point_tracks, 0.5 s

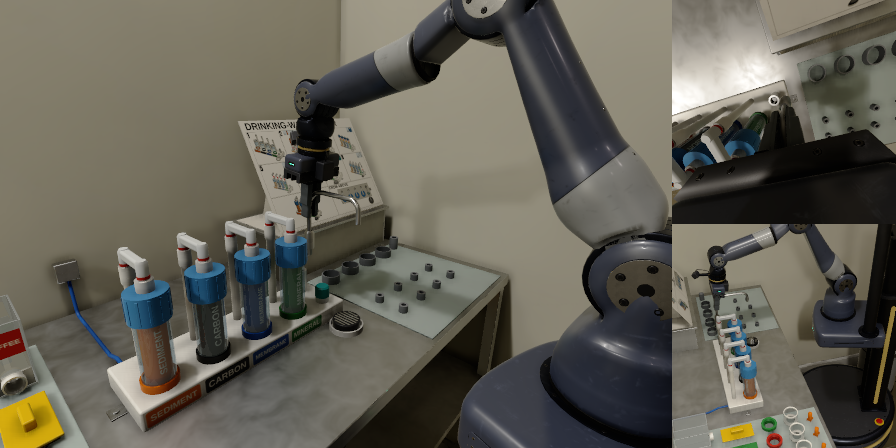R -56 -29 772, -9 92 39, 67 -23 70, 9. Base. Camera 418, 1 -95 -31
0: (312.4, 153.1, 0.725)
1: (303.5, 210.9, 0.761)
2: (313.5, 208.1, 0.782)
base: (0.000, 0.000, 0.000)

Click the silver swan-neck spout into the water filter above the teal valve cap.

0: (301.9, 160.3, 0.708)
1: (295.0, 218.9, 0.746)
2: (302.3, 216.8, 0.760)
